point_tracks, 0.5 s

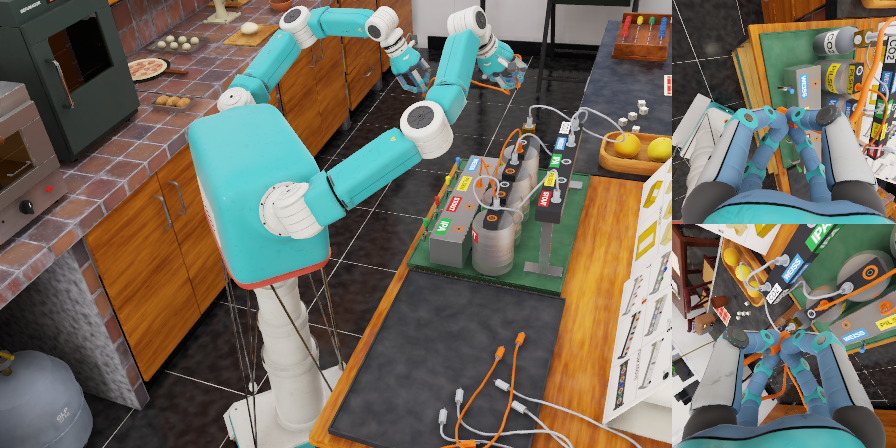R 432 -347 1645, 65 46 61, -72 12 68, 5, tips 0 -14 121, 5 0 116, 0 4 116, -13 0 121. L 238 -376 1875, 55 70 45, 81 -58 -8, 2, tips 0 12 121, 6 0 118, 0 -3 118, -14 0 123. Base. Camera 1138, -11 -80 -59
0: (487.7, 49.5, 1.572)
1: (517.5, 78.7, 1.636)
2: (508.2, 81.4, 1.653)
3: (0.000, -0.014, 0.121)
4: (0.005, 0.000, 0.116)
5: (0.000, 0.004, 0.116)
6: (-0.013, 0.000, 0.121)
10: (398.8, 52.0, 1.822)
11: (424.1, 85.1, 1.875)
12: (417.7, 89.7, 1.876)
13: (0.000, 0.012, 0.121)
14: (0.006, 0.000, 0.118)
15: (0.000, -0.003, 0.118)
16: (-0.014, 0.000, 0.123)
base: (0.000, 0.000, 0.000)

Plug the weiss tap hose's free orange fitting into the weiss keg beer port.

0: (487.2, 49.8, 1.569)
1: (516.3, 79.1, 1.635)
2: (508.9, 81.3, 1.648)
3: (0.001, 0.017, 0.094)
4: (-0.025, 0.000, 0.084)
5: (0.000, -0.025, 0.085)
6: (0.027, -0.003, 0.079)
10: (398.1, 52.0, 1.819)
11: (423.3, 85.2, 1.872)
12: (417.4, 89.5, 1.874)
13: (0.000, -0.011, 0.105)
14: (-0.020, 0.000, 0.096)
15: (0.000, 0.021, 0.097)
16: (0.023, 0.001, 0.091)
base: (-0.001, 0.003, -0.043)
